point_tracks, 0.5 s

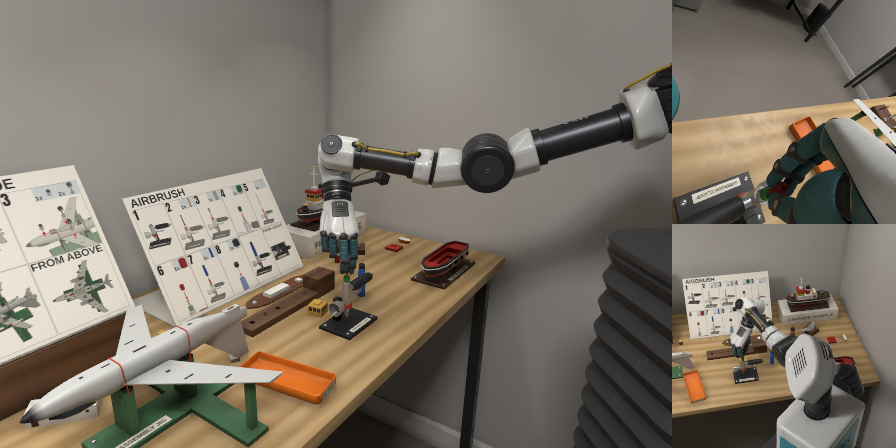R 22 88 1019, -1 95 31, 8 31 -95, 2, tips 14 39 124, 24 55 126, 6 55 125, -10 43 56, -22 42 50. Base. Camera 538, 0 -95 -31
0: (346.2, 210.2, 0.983)
1: (345.0, 263.1, 1.030)
2: (346.0, 267.1, 1.009)
3: (0.014, 0.039, 0.124)
4: (0.024, 0.055, 0.126)
5: (0.006, 0.055, 0.125)
6: (-0.010, 0.043, 0.056)
7: (-0.022, 0.042, 0.050)
base: (0.000, 0.000, 0.000)

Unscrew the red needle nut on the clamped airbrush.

0: (345.8, 209.9, 0.982)
1: (344.7, 262.3, 1.032)
2: (346.3, 267.4, 1.005)
3: (0.014, 0.035, 0.124)
4: (0.025, 0.059, 0.126)
5: (0.006, 0.060, 0.126)
7: (-0.021, 0.042, 0.050)
